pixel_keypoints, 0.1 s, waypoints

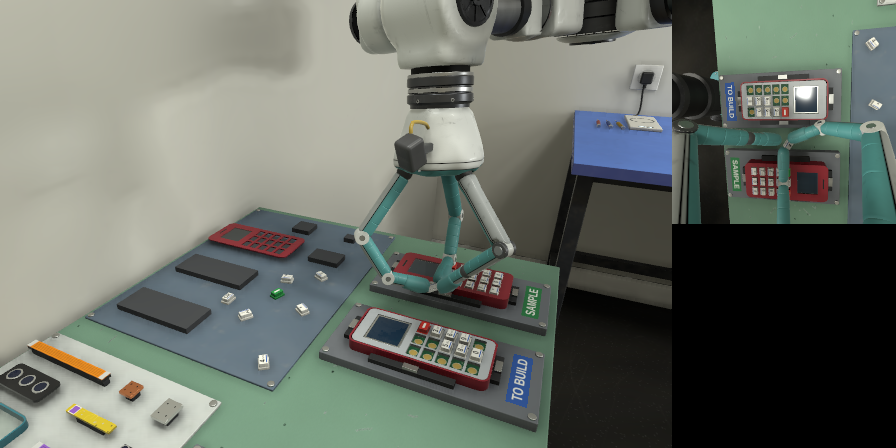R 104 87 469, 4 96 26, -53 -20 83, 11, tips 0 -10 167, 11 6 168, -12 6 168. Base. Camera 1105, -1 -90 -43

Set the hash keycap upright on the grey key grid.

R641489411654678413626669392t500499501i497499499m502500499 B500499500
